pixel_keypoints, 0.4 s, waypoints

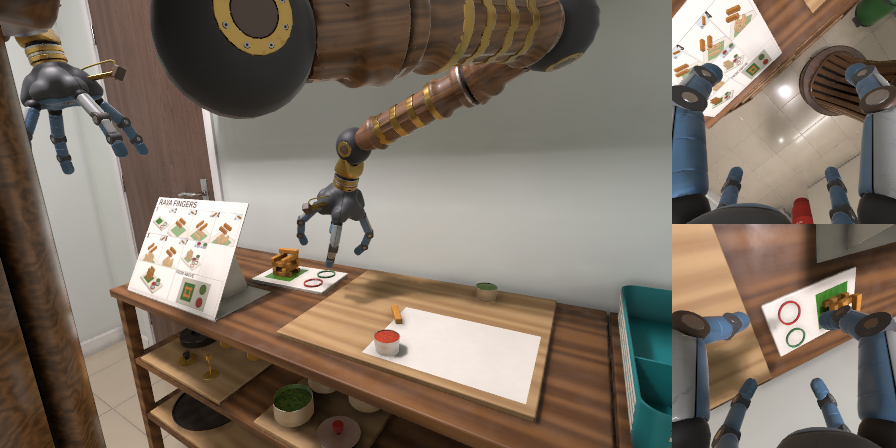R -12 54 966, -18 81 55, 6 -55 83, 124, tips 0 -72 179, 72 0 179, 0 72 179, -72 0 179. L -493 -132 727, 25 93 27, 84 -7 -54, 195, tips 0 110 179, 110 0 179, 0 -110 179, -110 0 179. Camera 411, -6 -97 -23

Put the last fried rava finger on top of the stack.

R523484411521577400536523415t500500500i500500500m500500500r500500500 L230311500284387500233414500
